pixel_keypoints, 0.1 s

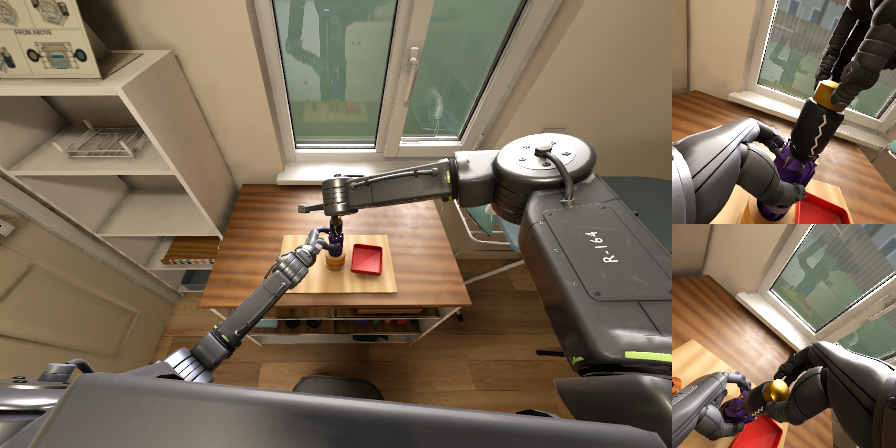R 0 -20 643, 0 61 79, 5 -79 61, 26, tips 13 17 105, 21 55 106, 5 56 106, -8 33 56, -18 33 50. L -7 45 725, 79 3 61, 40 72 -57, 41, tips 13 -10 104, 20 -63 106, 5 -64 105, -8 -36 47, -18 -35 43. Base. Head 5 52. Camera 762, 0 -61 -79

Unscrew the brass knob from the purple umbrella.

R499440502500494509498482493t500513497i499497499m500496498r500501498l500500499 L464520500500528506494511495t501471493i499515496m500513496r500501501l500500500 B500500500
